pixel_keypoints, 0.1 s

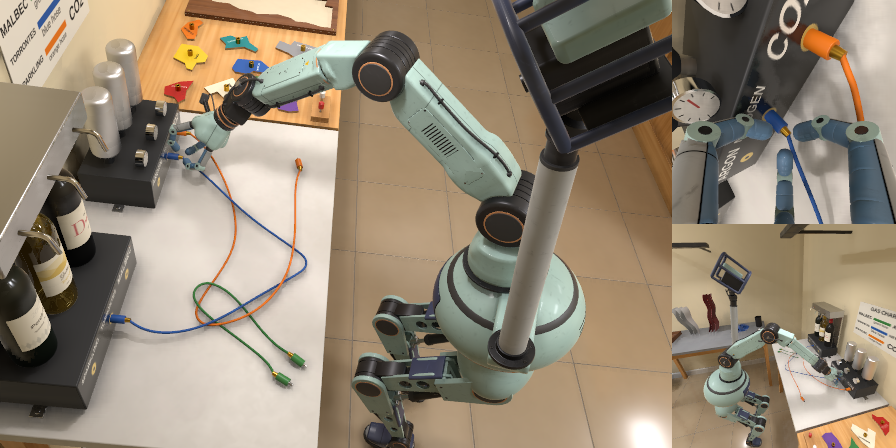R -370 -165 1433, -75 47 47, 66 55 50, 26, tips 0 -22 134, 17 9 132, -19 12 132. Base. Camera 1831, 12 -66 -75

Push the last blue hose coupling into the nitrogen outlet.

R388347488349380492361396489t500502500i500500500m502499500 B500500500
